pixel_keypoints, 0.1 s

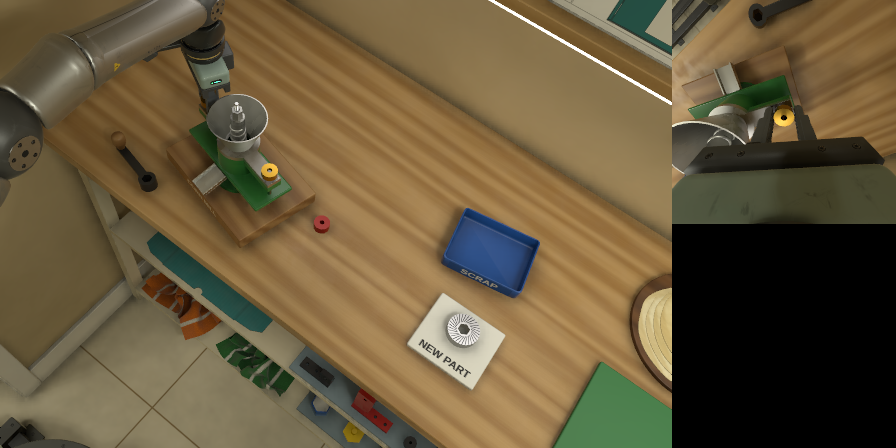R -221 -217 1138, -10 48 87, -42 -81 40, 29. Base. Camera 1052, 10 -48 -87

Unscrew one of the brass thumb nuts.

R367239499379333497367294502 B500500500
